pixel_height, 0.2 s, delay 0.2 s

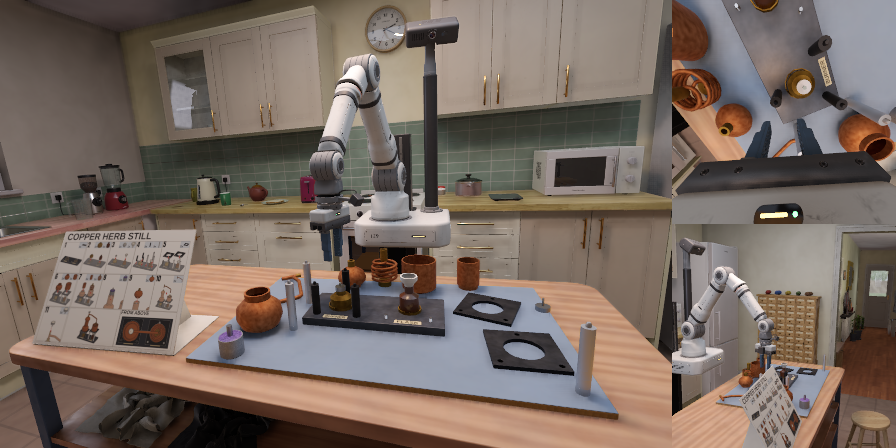R -24 253 843, 0 100 0, -58 0 -82, 36. Base. Camera 402, -1 20 98, 100 7 0

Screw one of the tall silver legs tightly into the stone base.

R324249160500399500500
